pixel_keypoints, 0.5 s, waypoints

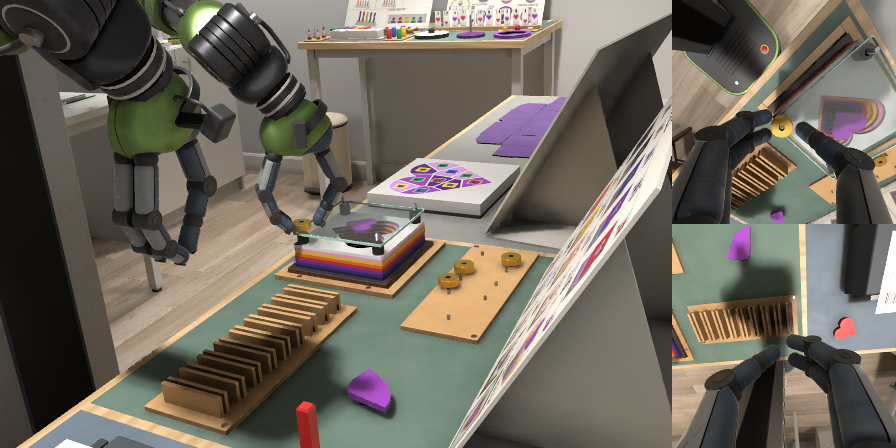R -141 16 669, 9 93 36, -49 35 -80, 7, tips 0 -13 145, 12 11 146, -12 11 146. L -43 -9 971, 6 94 35, 98 -12 16, 25, tips 0 21 145, 12 -21 147, -12 -21 146. Base. Camera 414, -8 -93 -36

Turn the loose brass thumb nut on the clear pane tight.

R318328500353516502330536497t500500500i500499500m500499500 L456348503469475520461493480t500502500i500499500m500499500 B500500500
